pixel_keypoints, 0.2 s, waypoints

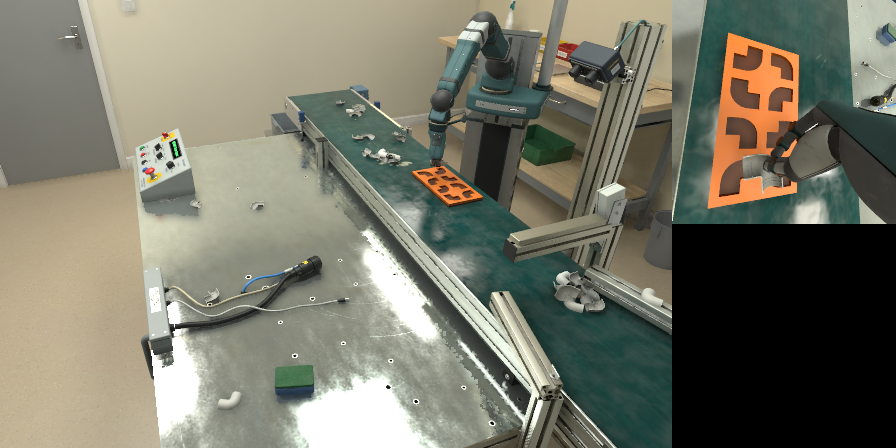R 367 -218 1858, 10 49 87, -27 85 -45, 0, tips 20 33 125, 21 46 120, 5 40 64. Base. Camera 1774, 0 -85 -53

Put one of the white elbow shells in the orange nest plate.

R605383488606412486605419486t500503499i500497499m500500500
